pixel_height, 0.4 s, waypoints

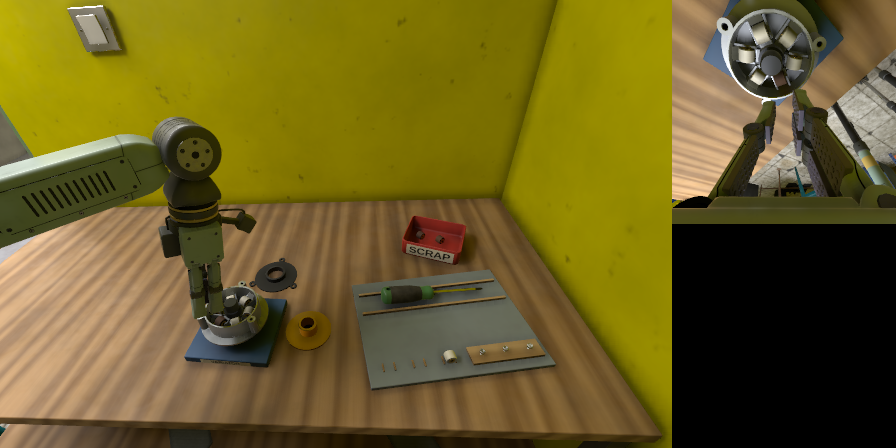R -234 390 349, -14 98 -16, 54 -6 -84, 17. Base. Camera 511, -3 58 81, 100 6 0

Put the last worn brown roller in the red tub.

R213301102457501539500 B500500500
